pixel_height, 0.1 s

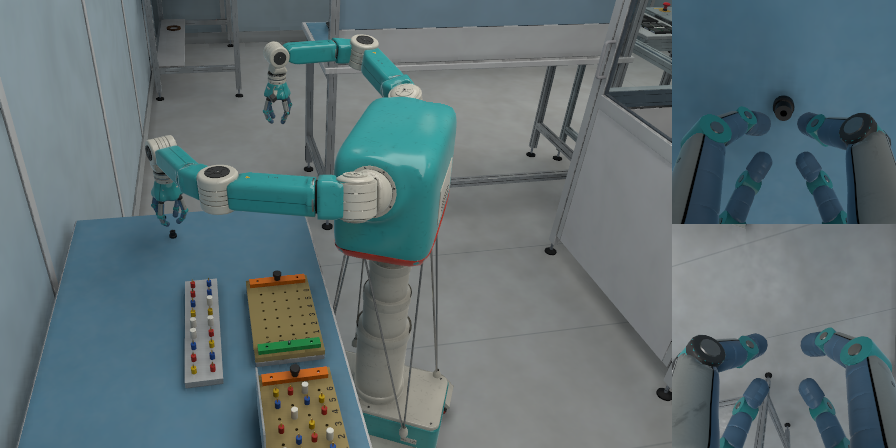R -162 875 1906, 1 100 0, -66 0 75, 38, tips 0 -25 123, 26 0 123, 0 26 123, -26 0 123. L -427 978 1446, 0 100 0, 29 0 96, 31, tips 0 23 123, 22 0 123, 0 -22 123, -22 0 123. Base. Camera 1045, 2 56 83, 100 -4 0

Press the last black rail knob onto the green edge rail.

R277117170500500500501t500500500i499500499m500499500r501500500 L170218063500500500501t500500500i500500500m500500500r500500500 B500500500
